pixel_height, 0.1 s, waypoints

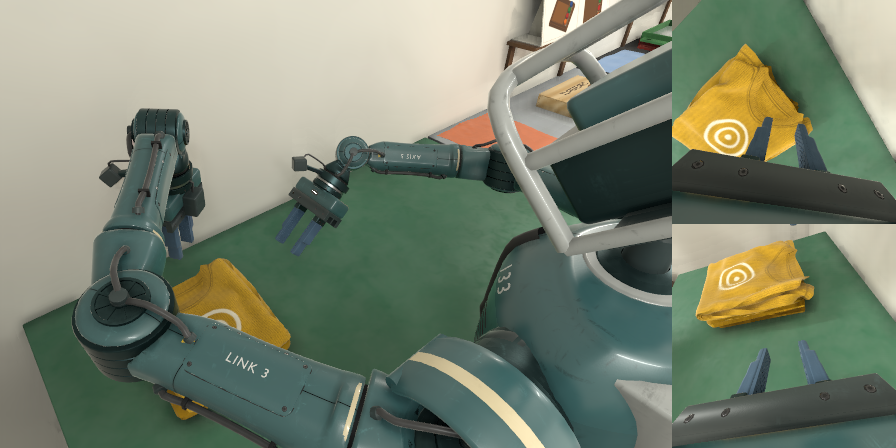R -96 563 665, -58 65 -49, -64 1 77, 40. L -265 488 577, -10 99 3, 18 -1 98, 33. Base. Camera 638, -1 62 79, 100 1 0

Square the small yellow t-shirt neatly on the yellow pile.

R289241076501500499500 L186239145501517502500 B500500500
